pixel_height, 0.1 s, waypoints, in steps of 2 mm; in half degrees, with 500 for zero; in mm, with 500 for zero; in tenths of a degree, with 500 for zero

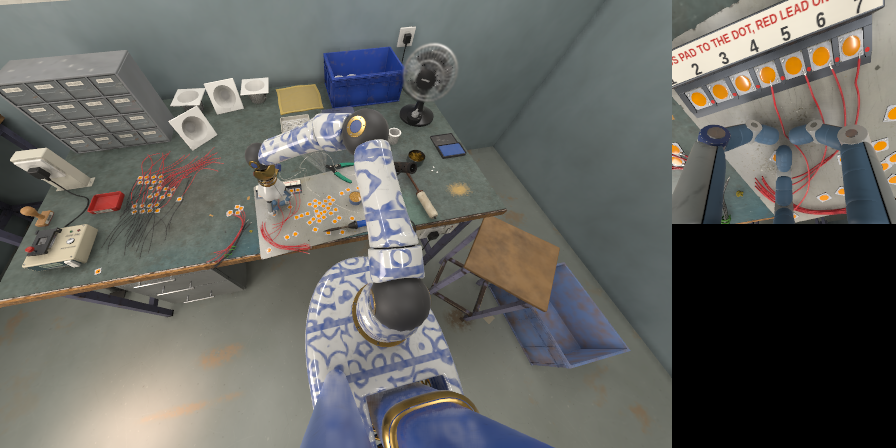R -220 711 475, -1 100 0, 79 0 -62, 14, tips 0 -15 133, 13 7 133, -13 8 132. Base. Camera 1480, 0 87 49, 100 0 0

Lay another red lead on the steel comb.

R274197387496516513500t500500499i500500500m500500500 B500500500
